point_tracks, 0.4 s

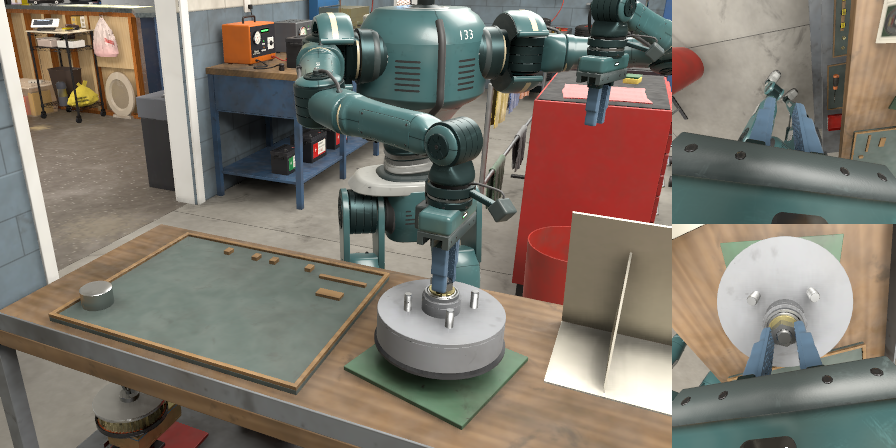R 160 81 908, 1 92 39, -51 34 -79, 26. L 509 -208 1202, 0 92 39, -73 26 -63, 22. Base. Camera 1444, 0 -92 -39
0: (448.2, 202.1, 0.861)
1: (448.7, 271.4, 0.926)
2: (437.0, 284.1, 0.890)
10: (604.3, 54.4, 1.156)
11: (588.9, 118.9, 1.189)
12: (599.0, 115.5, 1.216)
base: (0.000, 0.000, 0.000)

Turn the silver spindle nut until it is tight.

0: (448.4, 201.6, 0.860)
1: (449.8, 269.8, 0.929)
2: (434.7, 285.2, 0.884)
10: (604.4, 54.4, 1.156)
11: (588.9, 118.9, 1.189)
12: (599.0, 115.5, 1.216)
